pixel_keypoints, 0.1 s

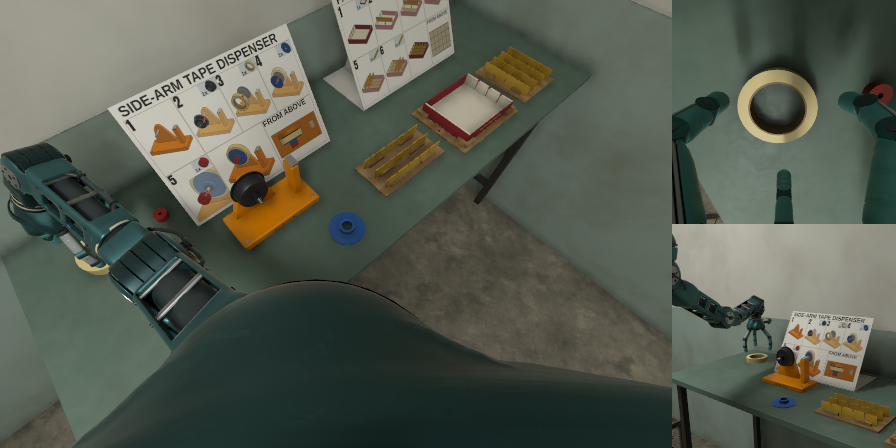R -526 28 701, -1 47 89, 100 -7 4, 121, tips 0 -69 152, 60 34 152, -60 34 152. Base. Camera 706, 0 -48 -88

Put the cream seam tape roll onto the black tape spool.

R207476501217522501286516500t500500500i501500500m500501500 B500500500
